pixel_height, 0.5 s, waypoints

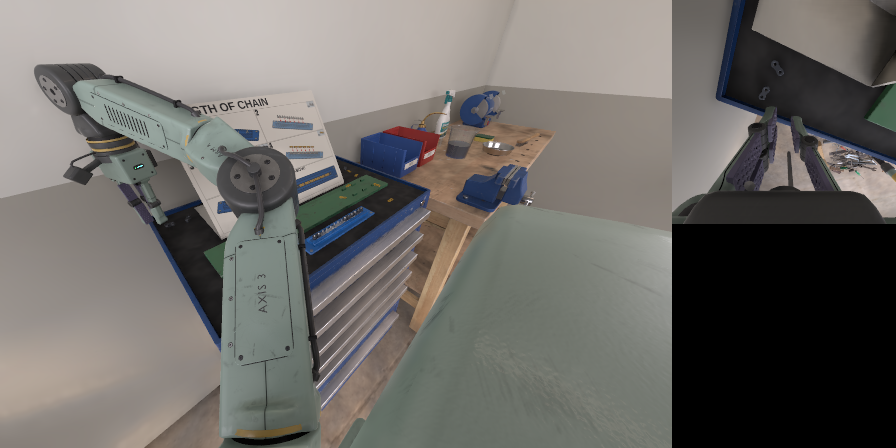R -412 290 420, 1 100 0, 92 -1 -39, 18. Base. Head -49 37. Camera 354, 0 60 80, 100 0 0

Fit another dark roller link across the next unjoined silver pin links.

R161213041501562500500 B500500500 E500500
